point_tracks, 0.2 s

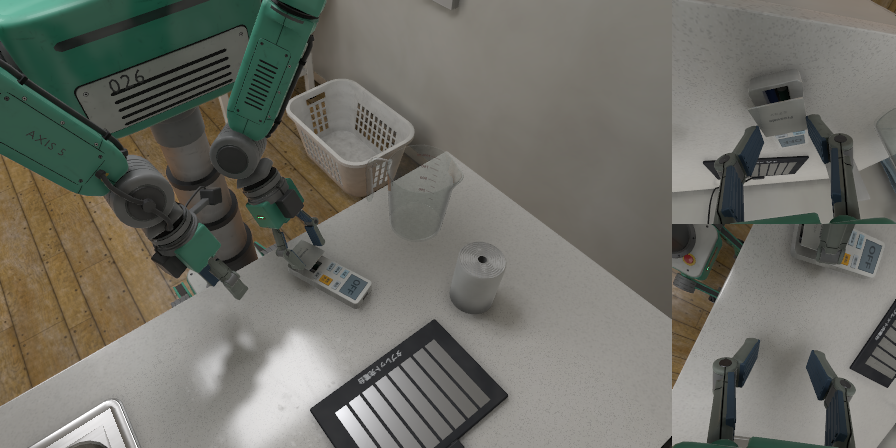R -171 93 751, 34 61 71, 77 25 -59, 51. L -48 48 840, 45 75 48, 56 -66 51, 47. Base. Camera 729, -5 -64 -77
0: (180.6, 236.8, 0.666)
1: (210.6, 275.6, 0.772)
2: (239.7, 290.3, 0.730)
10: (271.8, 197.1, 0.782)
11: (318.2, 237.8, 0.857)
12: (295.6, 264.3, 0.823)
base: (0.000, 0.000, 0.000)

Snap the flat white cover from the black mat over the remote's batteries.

0: (180.6, 236.7, 0.666)
1: (210.4, 275.6, 0.772)
2: (239.6, 290.3, 0.730)
10: (272.9, 202.7, 0.792)
11: (317.9, 243.4, 0.866)
12: (297.2, 267.8, 0.835)
